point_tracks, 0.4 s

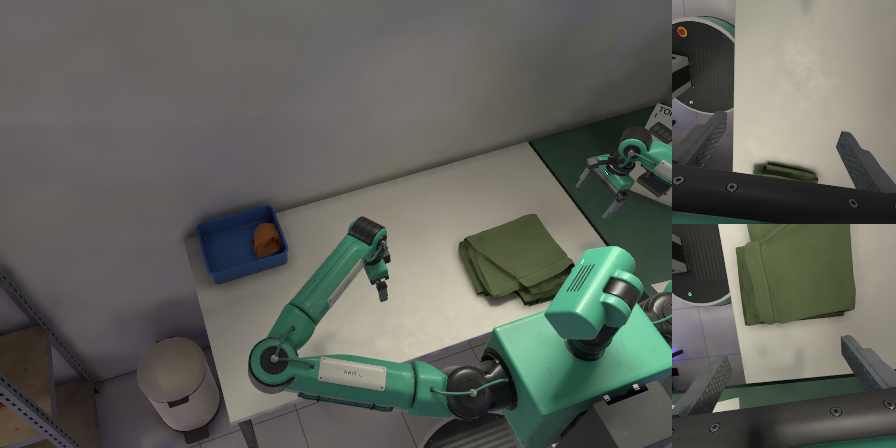R 724 -70 1708, -19 65 74, -39 -74 55, 110. L 101 142 1583, 14 56 82, -33 -75 57, 110. Base. Camera 1650, -1 -60 -80
0: (615.6, 167.4, 1.619)
1: (607.7, 214.9, 1.672)
2: (578.9, 181.8, 1.744)
10: (369.7, 253.7, 1.485)
11: (364.9, 257.9, 1.620)
12: (383.1, 298.1, 1.546)
base: (0.000, 0.000, 0.000)

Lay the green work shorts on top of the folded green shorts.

0: (615.8, 167.8, 1.618)
1: (608.0, 215.2, 1.672)
2: (579.2, 182.0, 1.743)
10: (370.4, 253.9, 1.484)
11: (365.5, 258.0, 1.619)
12: (383.8, 298.3, 1.545)
